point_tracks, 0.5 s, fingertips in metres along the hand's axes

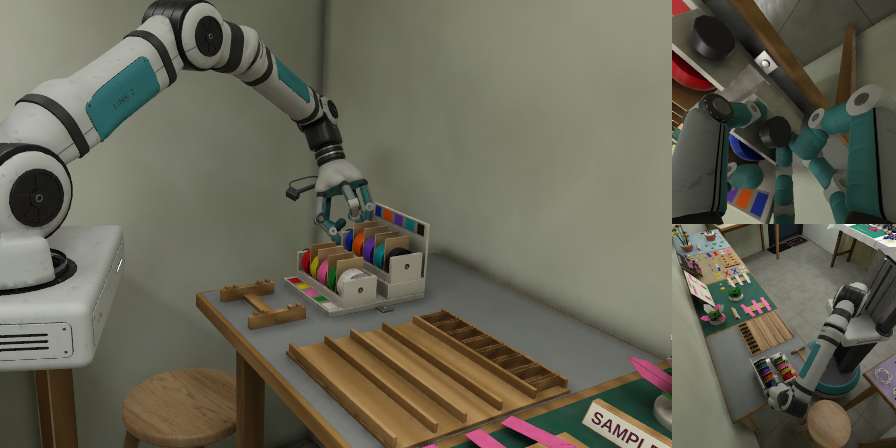R 39 18 1299, 31 94 -12, 86 -22 46, 28, tips 0 -41 147, 26 -8 109, 8 11 147, -7 10 147, -26 -9 108. Base. Camera 448, 4 -96 -28
0: (335.8, 175.7, 1.313)
1: (344.1, 234.8, 1.287)
2: (364.6, 229.2, 1.310)
3 thumb: (0.000, -0.041, 0.147)
4 index: (0.026, -0.008, 0.109)
5 middle: (0.008, 0.011, 0.147)
6 ring: (-0.007, 0.010, 0.147)
7 little: (-0.026, -0.009, 0.108)
base: (0.000, 0.000, 0.000)

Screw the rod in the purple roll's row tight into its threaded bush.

0: (335.8, 175.9, 1.313)
1: (349.1, 233.7, 1.293)
2: (359.8, 230.7, 1.305)
3 thumb: (0.000, -0.021, 0.146)
5 middle: (-0.002, -0.002, 0.139)
6 ring: (0.000, 0.000, 0.140)
